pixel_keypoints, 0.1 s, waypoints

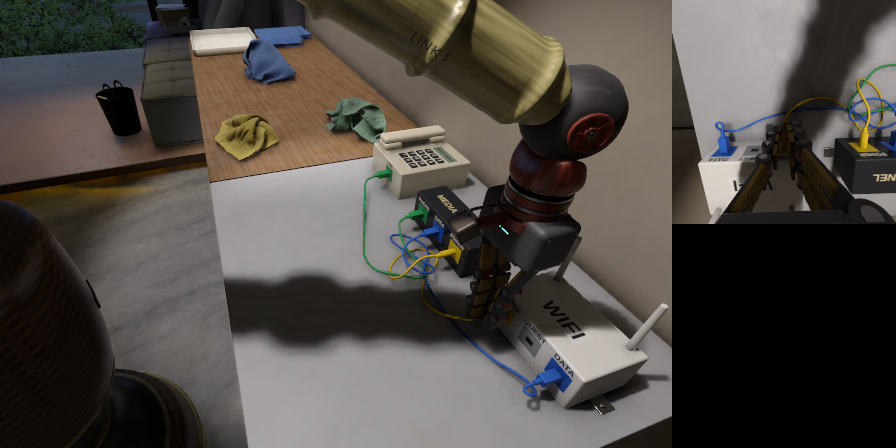R 205 118 516, -1 78 63, -33 -60 73, 9. Camera 1175, 1 -78 -63

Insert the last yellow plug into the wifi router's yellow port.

R690522505663631507654615494
